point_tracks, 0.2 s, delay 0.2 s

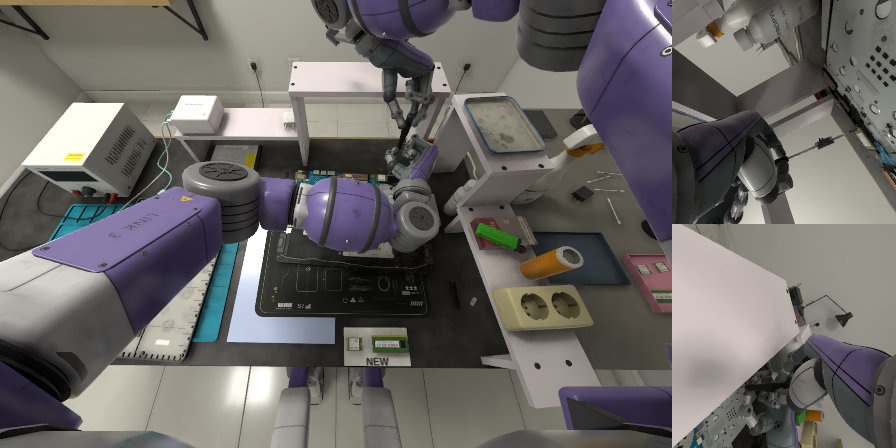R 137 -202 438, 18 85 50, 95 -28 13, 6, tips 15 38 123, 23 58 124, 5 59 125, -10 42 58. L 136 -176 500, -43 -75 51, -89 43 -12, 0, tips 17 -37 106, 18 -57 109, 7 -44 63, -10 -43 56. Base. Head 0 63. Camera 502, 0 -46 -89
0: (403.8, 42.8, 0.378)
1: (399.3, 121.0, 0.436)
2: (411.5, 118.1, 0.439)
3: (0.015, 0.038, 0.123)
4: (0.023, 0.058, 0.124)
5: (0.005, 0.059, 0.125)
6: (-0.010, 0.042, 0.058)
10: (430.6, 178.7, 0.439)
11: (391.9, 145.7, 0.499)
12: (399.6, 142.2, 0.501)
13: (0.017, -0.037, 0.106)
14: (0.018, -0.057, 0.109)
15: (0.007, -0.044, 0.063)
16: (-0.010, -0.043, 0.056)
base: (0.000, 0.000, 0.000)
head: (-0.001, 1.099)

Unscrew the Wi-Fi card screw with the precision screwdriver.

0: (386.9, 50.9, 0.371)
1: (402.1, 123.5, 0.435)
2: (408.0, 118.2, 0.442)
3: (0.017, 0.058, 0.115)
4: (0.022, 0.050, 0.121)
5: (0.005, 0.050, 0.120)
6: (-0.010, 0.043, 0.055)
10: (430.8, 177.3, 0.437)
11: (390.1, 145.0, 0.496)
12: (401.2, 140.0, 0.499)
13: (0.017, -0.031, 0.107)
14: (0.017, -0.065, 0.108)
15: (0.007, -0.042, 0.071)
16: (-0.010, -0.041, 0.061)
head: (-0.002, 1.097)
